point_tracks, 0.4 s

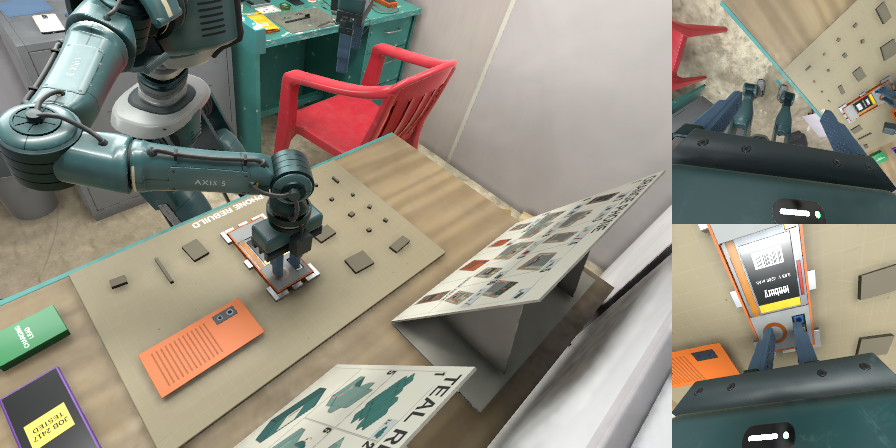R -90 75 722, -12 69 72, 75 -41 52, 26. L 26 -340 798, -12 68 72, -24 68 -69, 110. Base. Camera 614, 12 -68 -72
0: (287.5, 218.6, 0.636)
1: (274.5, 270.9, 0.710)
2: (295.5, 259.0, 0.734)
10: (357.9, -14.2, 0.712)
11: (340.6, 66.1, 0.754)
12: (355.1, 40.6, 0.843)
base: (0.000, 0.000, 0.000)

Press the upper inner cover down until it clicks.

0: (286.4, 216.4, 0.629)
1: (273.1, 269.2, 0.703)
2: (294.7, 257.7, 0.727)
10: (358.8, -13.5, 0.711)
11: (341.4, 66.9, 0.753)
12: (355.8, 41.2, 0.842)
